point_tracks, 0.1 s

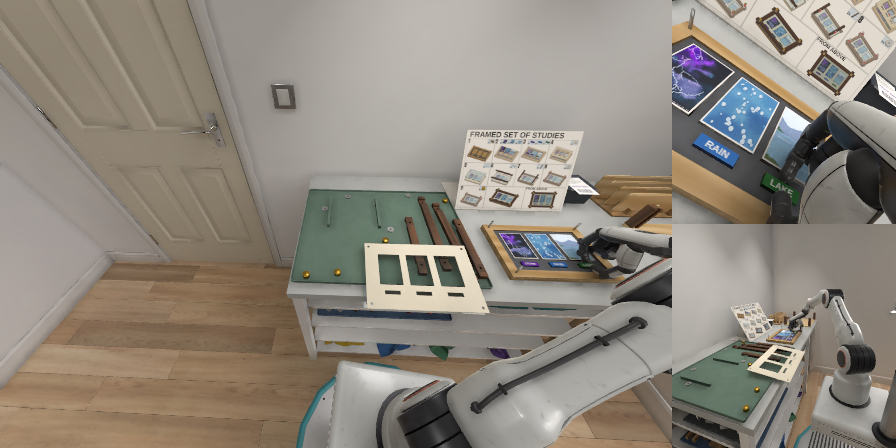R 788 131 701, -3 73 69, 7 -68 73, 4, tips 24 48 155, 26 82 156, 9 64 89, -14 61 79, -31 60 72. Base. Camera 609, 0 -71 -71
0: (621.4, 238.9, 0.619)
1: (589.7, 268.1, 0.692)
2: (584.0, 261.9, 0.710)
3: (0.024, 0.048, 0.155)
4: (0.026, 0.082, 0.156)
5: (0.009, 0.064, 0.089)
6: (-0.014, 0.061, 0.079)
7: (-0.031, 0.060, 0.072)
base: (0.000, 0.000, 0.000)

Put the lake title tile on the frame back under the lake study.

0: (622.1, 238.1, 0.617)
1: (590.4, 267.5, 0.691)
2: (584.5, 261.2, 0.708)
3: (0.024, 0.049, 0.155)
4: (0.026, 0.083, 0.157)
6: (-0.014, 0.062, 0.079)
7: (-0.031, 0.059, 0.072)
